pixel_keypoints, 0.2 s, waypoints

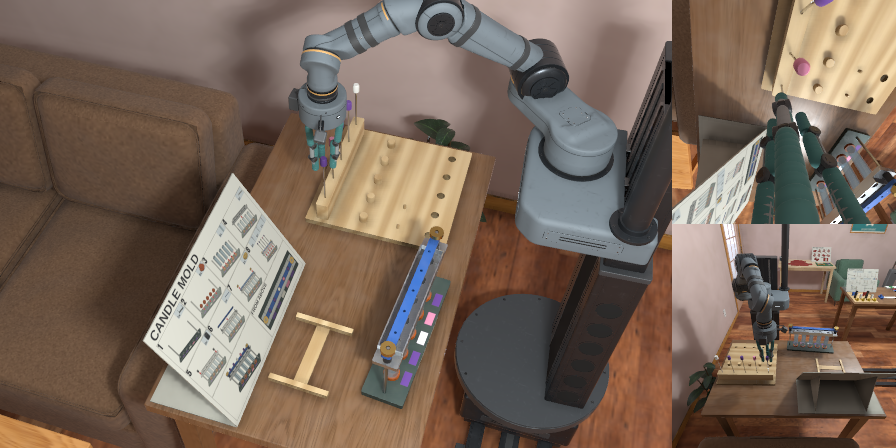R -28 -144 1791, 0 63 78, 76 -50 41, 30. Base. Camera 1498, -1 -62 -78

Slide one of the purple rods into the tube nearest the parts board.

R487345500478411500495395500 B500500500
